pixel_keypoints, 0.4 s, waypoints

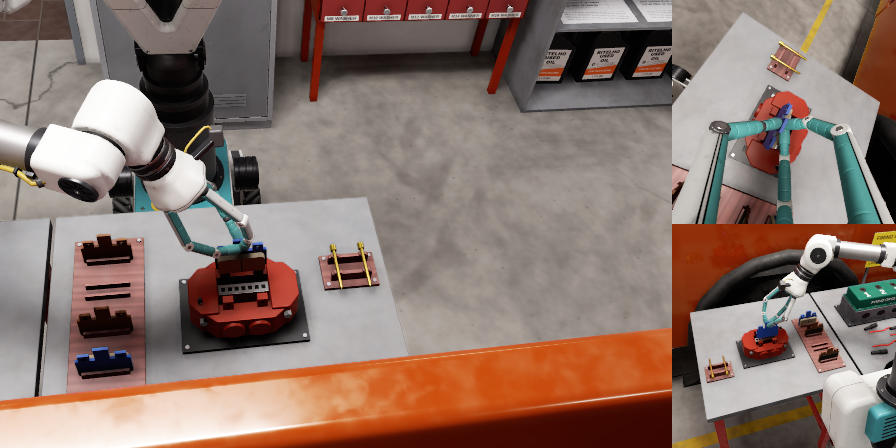R -144 30 1091, 41 53 74, 16 76 -63, 1, tips 0 -9 199, 4 4 199, -4 3 198. Camera 1027, 10 -64 -77

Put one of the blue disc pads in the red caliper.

R360461503404518503405537501t500512496i487491494m514491494
